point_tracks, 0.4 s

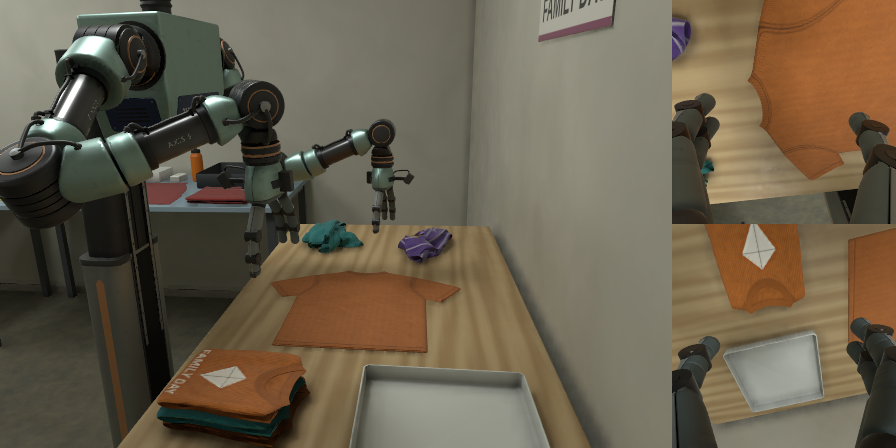R -103 42 857, 7 94 34, 30 -34 89, 118, tips 0 -68 146, 12 67 147, -12 67 147. L 126 -9 1415, 3 97 26, -33 25 -91, 121, tips 0 69 146, 12 -69 148, -12 -69 148. Base. Camera 565, -3 -96 -28
0: (263.7, 177.5, 0.816)
1: (253.3, 266.1, 0.796)
2: (288.1, 233.5, 0.918)
3: (0.000, -0.068, 0.146)
4: (0.012, 0.067, 0.147)
5: (-0.012, 0.067, 0.147)
10: (381.4, 175.6, 1.384)
11: (374.8, 226.3, 1.351)
12: (387.8, 213.4, 1.479)
13: (0.000, 0.069, 0.146)
14: (0.012, -0.069, 0.148)
15: (-0.012, -0.069, 0.148)
base: (0.000, 0.000, 0.000)

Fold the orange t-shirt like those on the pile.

0: (269.4, 197.3, 0.837)
1: (258.7, 282.0, 0.831)
2: (299.3, 248.1, 0.934)
3: (0.000, -0.063, 0.146)
4: (0.012, 0.061, 0.147)
5: (-0.012, 0.061, 0.147)
10: (370.4, 187.0, 1.390)
11: (359.4, 236.5, 1.362)
12: (380.8, 225.8, 1.473)
13: (0.000, 0.065, 0.145)
14: (0.012, -0.063, 0.147)
15: (-0.012, -0.063, 0.147)
